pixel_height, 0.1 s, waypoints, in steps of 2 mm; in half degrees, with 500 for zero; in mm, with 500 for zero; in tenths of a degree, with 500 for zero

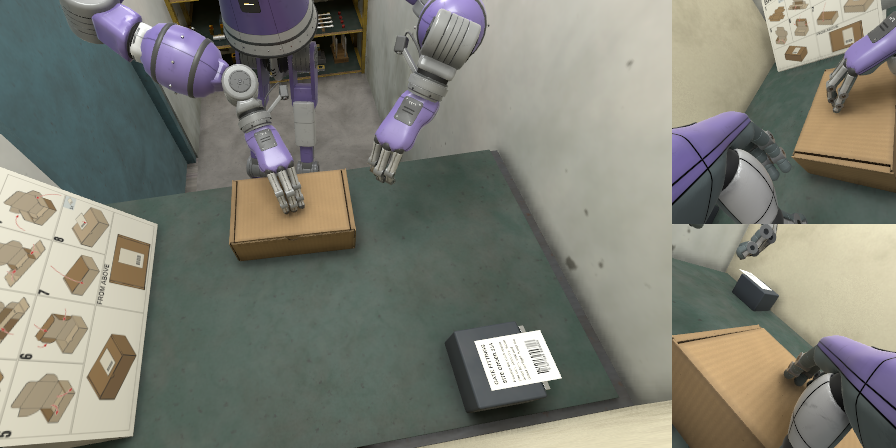R -117 615 471, 12 96 -24, 43 -26 -86, 96, tips 15 -7 124, 21 104 125, 4 104 125, -13 105 121. L 86 520 457, 0 100 0, 63 0 78, 44, tips 16 -17 124, 21 -76 125, 4 -76 126, -12 -77 121. Base. Camera 1557, -2 85 53, 100 3 0

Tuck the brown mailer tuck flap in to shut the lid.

R288190468499500500499t501501500i500499500m501499500 L388162518500501500501t501500500i500500500r500500500 B500500500
